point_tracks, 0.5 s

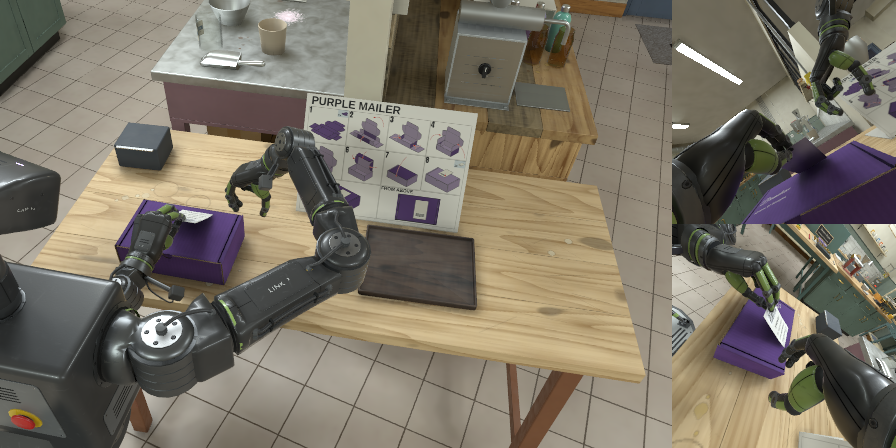R -192 -36 1314, -4 72 70, -94 -26 22, 47, tips 15 16 124, 24 78 125, 6 78 125, -10 40 66, -21 39 59. L -349 -6 1293, 19 -26 95, -16 94 29, 0, tips 15 -44 123, 22 -54 125, 6 -53 124, -10 -43 56, -22 -42 50. Base. Camera 1051, 5 -71 -70
0: (245.5, 165.1, 1.230)
1: (262.7, 210.9, 1.307)
2: (235.7, 203.3, 1.321)
3: (0.015, 0.016, 0.124)
4: (0.024, 0.078, 0.125)
5: (0.006, 0.078, 0.125)
6: (-0.010, 0.040, 0.066)
7: (-0.021, 0.039, 0.059)
10: (150.3, 235.4, 1.180)
11: (176.5, 224.6, 1.296)
12: (177.3, 216.0, 1.290)
13: (0.015, -0.044, 0.123)
14: (0.022, -0.054, 0.125)
15: (0.006, -0.053, 0.124)
16: (-0.010, -0.043, 0.056)
17: (-0.022, -0.042, 0.050)
base: (0.000, 0.000, 0.000)

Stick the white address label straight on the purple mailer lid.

0: (245.9, 165.2, 1.230)
1: (263.0, 211.0, 1.307)
2: (236.2, 203.4, 1.321)
5: (0.007, 0.078, 0.125)
6: (-0.010, 0.040, 0.067)
7: (-0.021, 0.040, 0.059)
10: (150.5, 248.7, 1.189)
11: (176.5, 236.9, 1.306)
12: (177.3, 228.5, 1.300)
13: (0.020, -0.077, 0.104)
14: (0.019, -0.032, 0.114)
15: (0.004, -0.035, 0.113)
